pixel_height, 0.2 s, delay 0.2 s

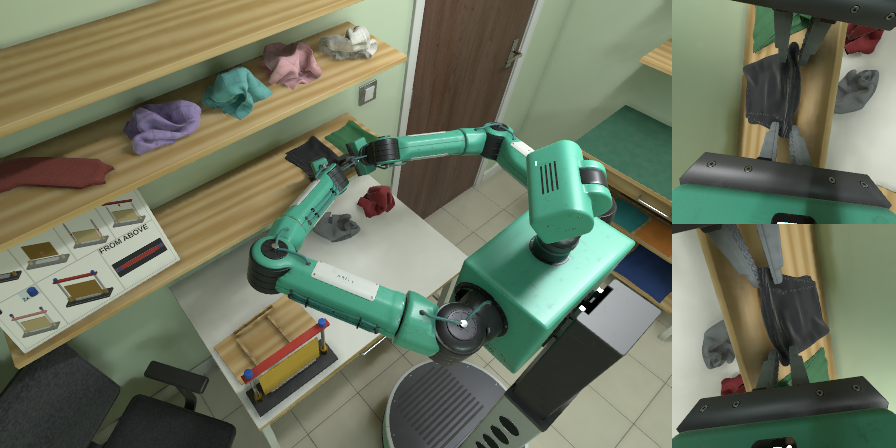R 13 992 1080, -61 63 48, -37 -76 54, 16. L -70 989 1011, -26 63 73, 35 77 -54, 16. Base. Camera 1405, -1 77 63, 100 1 0

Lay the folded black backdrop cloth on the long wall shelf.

R343162413500500500501 L318176417 B500500500
